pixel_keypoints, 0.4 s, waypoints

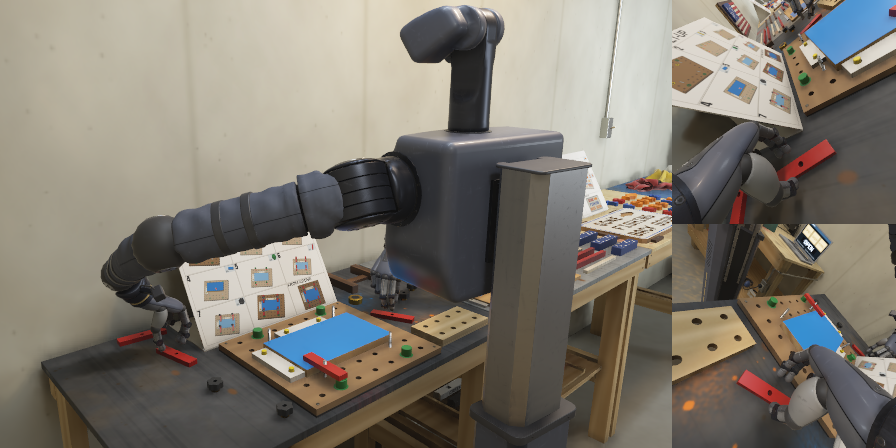R 148 205 1513, 0 96 27, -40 24 -88, 38, tips 15 20 124, 24 73 125, 6 73 125, -10 40 66, -21 39 59. L -379 272 1315, 0 96 26, -58 21 -78, 37, tips 14 -21 124, 24 -73 125, 7 -73 125, -10 -40 66, -21 -39 60. Base. Camera 628, 0 -96 -26

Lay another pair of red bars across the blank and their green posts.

R556562503558620501552630506t500500500i500500500m500500500r500501499l500500500 L333614504328691506345679502t501497500i500504500m500504500r500499499l501499499 B500500500
